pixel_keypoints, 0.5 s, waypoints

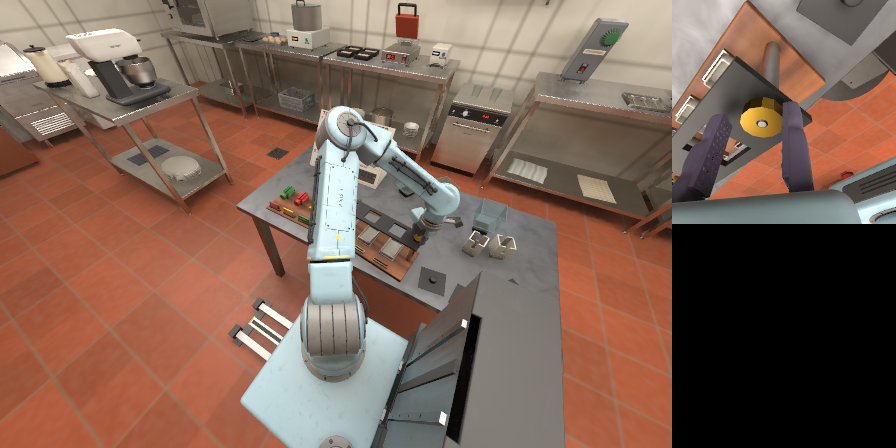R 291 57 760, 0 65 76, 31 72 -62, 44. Base. Camera 779, 0 -65 -76

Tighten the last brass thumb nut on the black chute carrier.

R599487505578516494596529516 B500500500
